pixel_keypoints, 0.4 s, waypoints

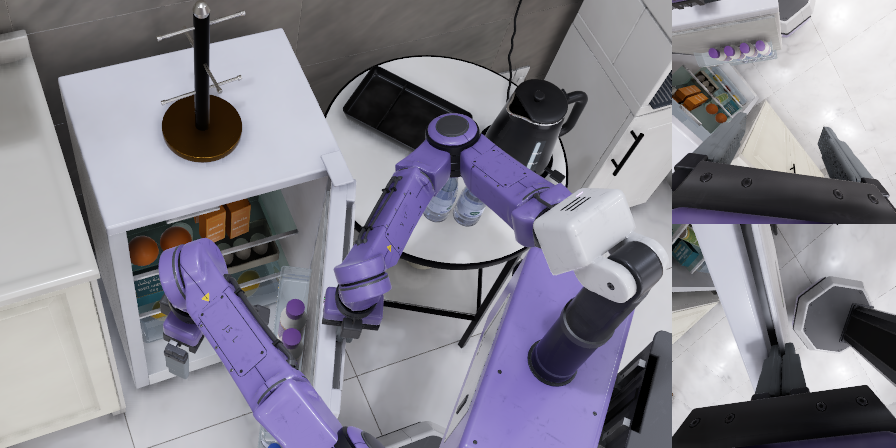R 16 188 1603, -12 50 86, 99 12 7, 6. L -203 167 1333, -12 50 86, -39 77 -51, 94. Camera 2305, 12 -50 -86

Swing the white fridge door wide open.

R524619500509661500520663500 L359618499342721500378623500
